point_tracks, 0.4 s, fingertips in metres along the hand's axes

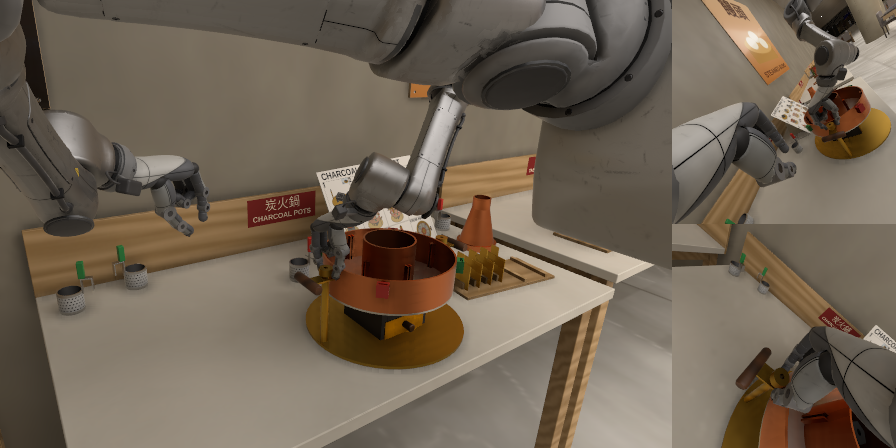R -15 90 943, -3 94 34, -66 -27 70, 14, tips 15 30 134, 16 73 135, 7 47 80, -11 43 72. L -226 -6 755, 18 73 65, -47 65 -60, 8, tips 16 -33 134, 17 -67 136, 7 -47 80, -11 -43 71. Base. Camera 577, 3 -94 -34
0: (328.9, 210.8, 0.902)
1: (332.9, 270.8, 0.931)
2: (321.9, 265.0, 0.955)
3 thumb: (0.015, 0.030, 0.134)
4 index: (0.016, 0.073, 0.135)
5 middle: (0.007, 0.047, 0.080)
6 ring: (-0.011, 0.043, 0.072)
10: (162.0, 157.3, 0.676)
11: (187.9, 225.0, 0.746)
12: (199.2, 213.7, 0.763)
13 thumb: (0.016, -0.033, 0.134)
14 index: (0.017, -0.067, 0.136)
15 middle: (0.007, -0.047, 0.080)
16 ring: (-0.011, -0.043, 0.071)
base: (0.000, 0.000, 0.000)

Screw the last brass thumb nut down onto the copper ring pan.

0: (327.0, 210.6, 0.903)
1: (331.7, 269.9, 0.934)
2: (319.3, 265.5, 0.952)
4 index: (0.016, 0.067, 0.134)
6 ring: (-0.011, 0.043, 0.071)
10: (159.8, 158.3, 0.675)
11: (186.1, 225.8, 0.746)
12: (197.4, 214.6, 0.762)
14 index: (0.016, -0.067, 0.136)
16 ring: (-0.011, -0.044, 0.071)
